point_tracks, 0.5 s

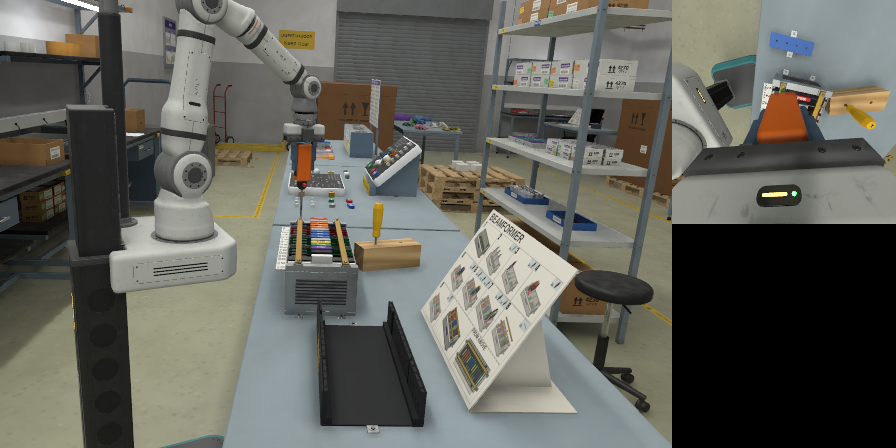R -96 -168 1630, -5 96 26, 94 -4 34, 42. Base. Camera 549, 5 -97 -26
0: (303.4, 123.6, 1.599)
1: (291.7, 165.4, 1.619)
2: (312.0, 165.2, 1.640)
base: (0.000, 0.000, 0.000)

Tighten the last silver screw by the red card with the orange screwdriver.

0: (333.2, 114.0, 1.595)
1: (322.8, 156.0, 1.617)
2: (339.7, 155.8, 1.635)
